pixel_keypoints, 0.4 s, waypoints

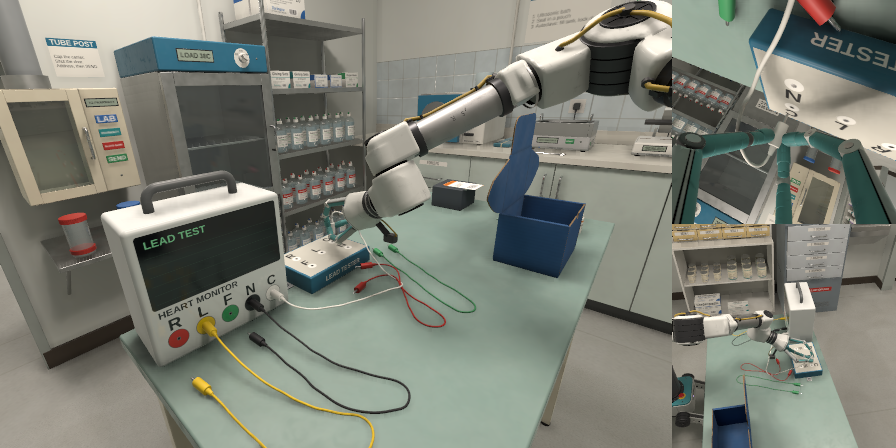R -15 6 820, -44 22 87, -86 18 -48, 5, tips 0 -19 197, 4 1 199, -3 1 199. Base. Camera 387, -4 -93 -36

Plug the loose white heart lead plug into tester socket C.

R516494508501508513485512500t500518494i471485484m528484484 B500500500
